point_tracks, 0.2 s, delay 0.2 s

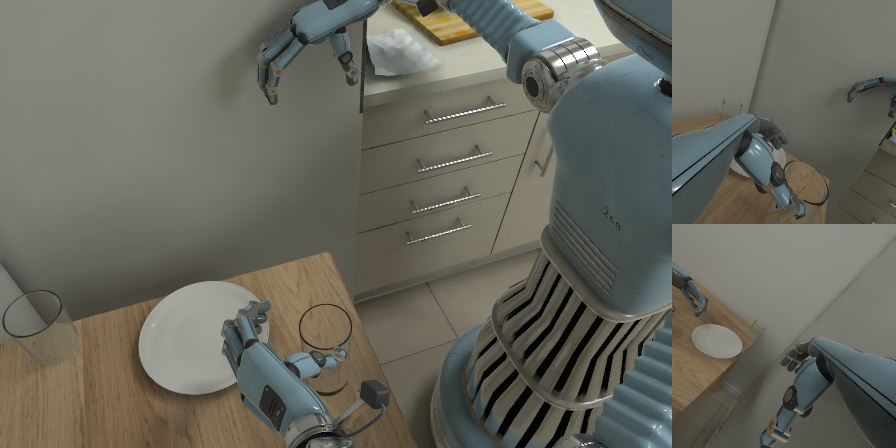R -38 -220 837, 0 67 74, -94 25 -23, 108, tips 16 23 126, 25 155 127, 7 155 127, -11 156 122, -28 156 103. L -49 142 685, 44 -18 88, 86 39 -34, 102, tips 16 -30 126, 25 -148 127, 6 -148 127, -11 -150 122, -28 -152 106. Camera 1502, 0 -67 -74
0: (308.4, 10.5, 0.749)
1: (349.0, 76.5, 0.852)
2: (272.0, 91.8, 0.823)
3: (0.016, 0.023, 0.126)
4: (0.025, 0.155, 0.127)
5: (0.007, 0.155, 0.127)
6: (-0.011, 0.156, 0.122)
7: (-0.028, 0.156, 0.103)
10: (242.0, 372.1, 0.579)
11: (337.2, 355.0, 0.664)
12: (258.7, 311.6, 0.706)
13: (0.016, -0.030, 0.126)
14: (0.025, -0.148, 0.127)
15: (0.006, -0.148, 0.127)
16: (-0.011, -0.150, 0.122)
17: (-0.028, -0.152, 0.106)

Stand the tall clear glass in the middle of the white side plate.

0: (308.5, 10.6, 0.749)
1: (349.1, 76.6, 0.852)
2: (272.0, 91.9, 0.823)
10: (249.5, 399.0, 0.567)
11: (345.5, 377.9, 0.651)
12: (265.0, 332.6, 0.694)
13: (0.016, -0.030, 0.127)
16: (-0.011, -0.149, 0.122)
